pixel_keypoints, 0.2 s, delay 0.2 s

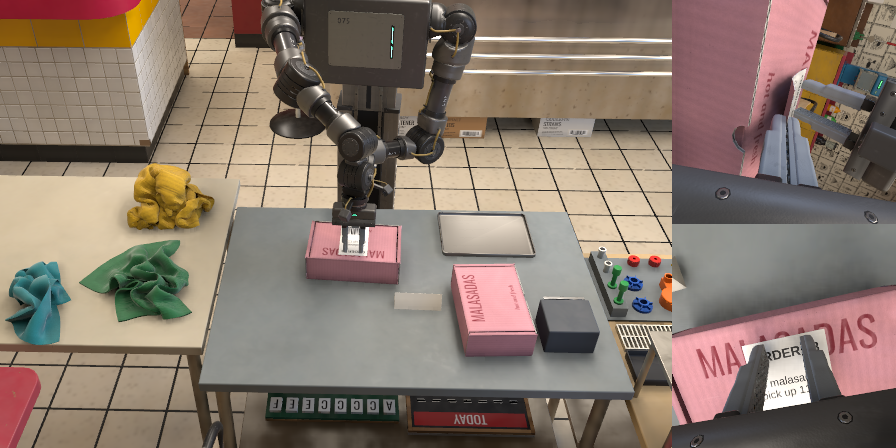R 45 62 1890, -2 90 44, -100 -5 6, 30. L 53 2 1966, -8 85 -52, -3 -53 -85, 0. Camera 2092, 0 -78 -62

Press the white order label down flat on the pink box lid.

R517476503525537503507537503 L521446500518495497518504503
